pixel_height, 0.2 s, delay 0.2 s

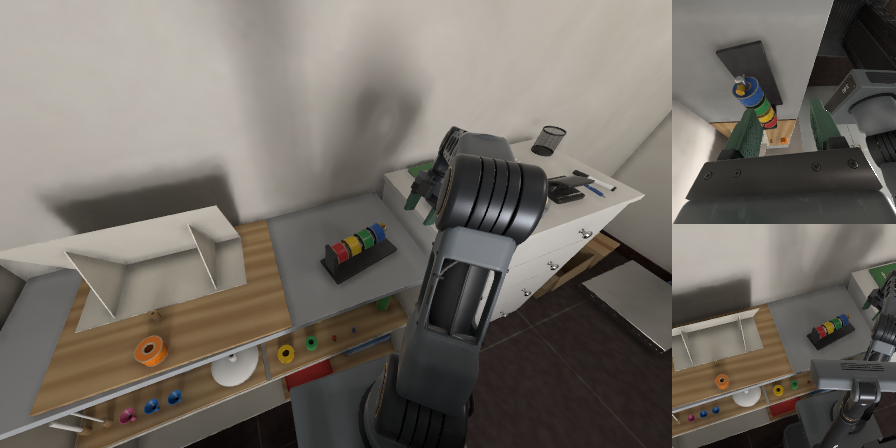R 226 467 508, -31 93 -20, 54 0 -84, 60. Base. Camera 658, 0 71 71, 100 0 0

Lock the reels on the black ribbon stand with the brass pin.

done
